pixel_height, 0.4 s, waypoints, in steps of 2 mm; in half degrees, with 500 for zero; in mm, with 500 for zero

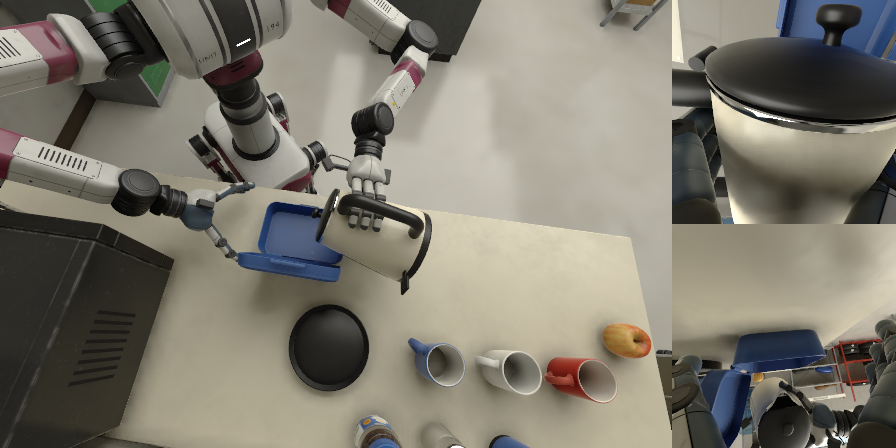R -209 706 264, 71 70 2, 4 -6 100, 126, tips 0 -90 135, 23 89 137, 0 89 137, -23 89 137. L 62 585 212, -14 17 -97, -12 97 19, 126, tips 0 89 136, 23 -54 147, 0 -56 147, -23 -58 147. Camera 1633, 3 94 35, 100 -3 0

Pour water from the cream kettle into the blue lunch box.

R243221464499501499500t500499500i500500500m500500500r500500500 L356223527498500492486t500452516i500525498m500527498r500528498
